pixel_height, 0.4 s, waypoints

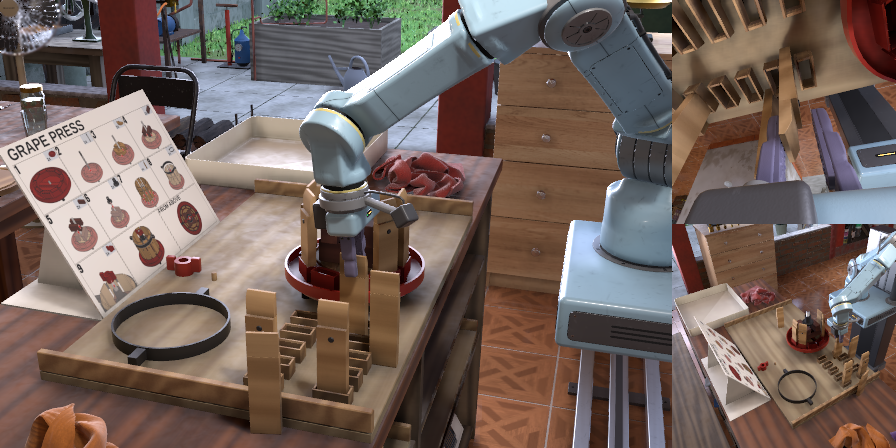R 21 481 1035, 10 99 -4, 37 0 93, 23. Base. Camera 621, 0 37 93, 100 0 0

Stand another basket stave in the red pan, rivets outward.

R351265141500500500478 B500499500
